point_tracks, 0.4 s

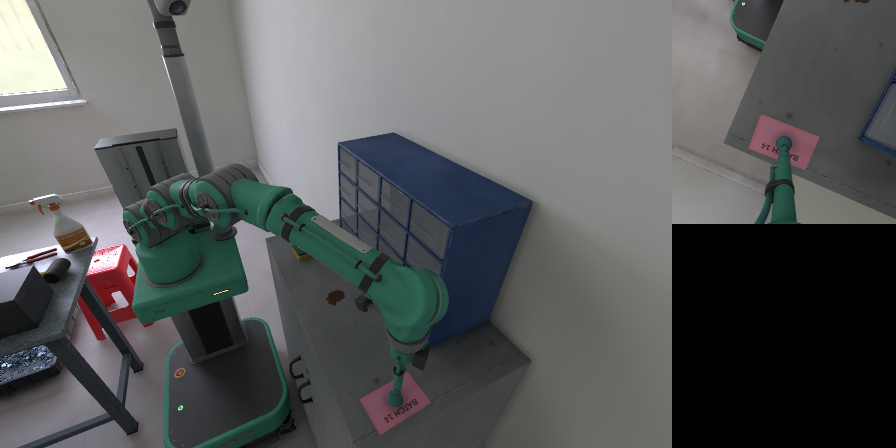R 123 364 638, 2 83 56, 52 -49 70, 0. Camera 670, -3 -83 -56
0: (399.6, 365.4, 0.571)
1: (392.3, 402.5, 0.631)
2: (396.1, 394.0, 0.645)

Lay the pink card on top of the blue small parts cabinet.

0: (398.8, 368.2, 0.576)
1: (391.9, 404.8, 0.637)
2: (395.6, 396.3, 0.651)
